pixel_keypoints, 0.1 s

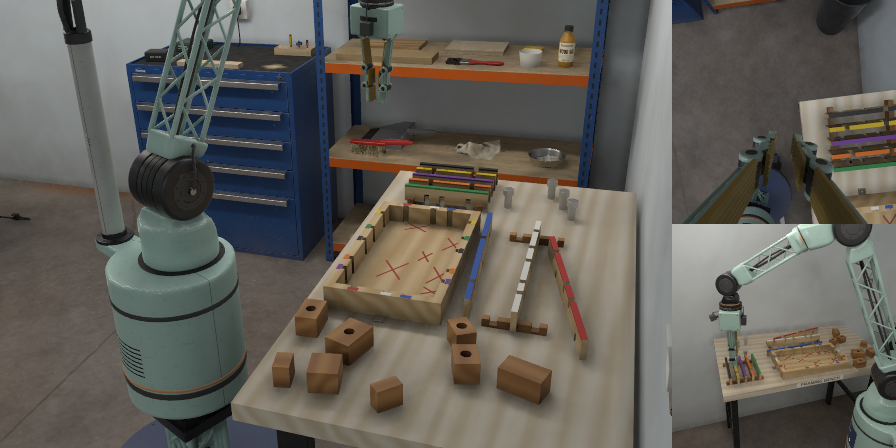R 112 -359 2099, 2 89 45, 82 24 -52, 24. Base. Camera 1682, -4 -90 -44

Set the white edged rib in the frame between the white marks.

R556252478550317478564319478 B500500500
